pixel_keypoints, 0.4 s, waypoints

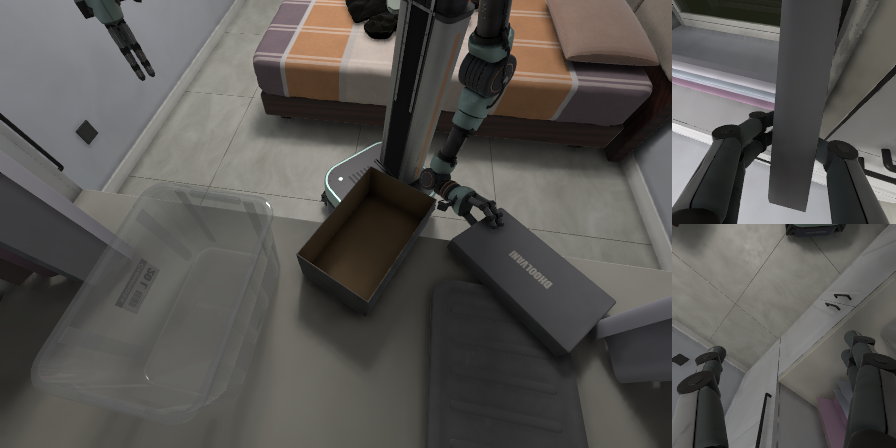R -488 -406 744, 3 51 86, 57 70 -43, 126, tips 0 -75 146, 12 74 147, -12 74 147. L 408 4 791, 43 62 -66, 2 72 69, 0, tips 0 6 143, 12 -9 146, -12 -9 147. Camera 731, -3 -51 -86

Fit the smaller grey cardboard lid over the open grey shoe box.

R266167500 L623458491654502491657494491t500486493i500515492m500519491
